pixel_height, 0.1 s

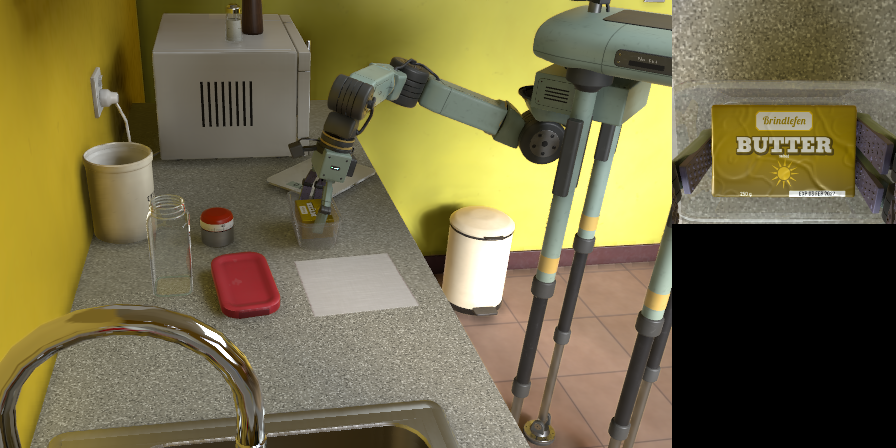R -23 607 1220, -26 96 -6, -20 0 98, 96. Camera 647, 2 46 89, 100 -4 0

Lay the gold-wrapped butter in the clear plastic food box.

R312218033500500500499
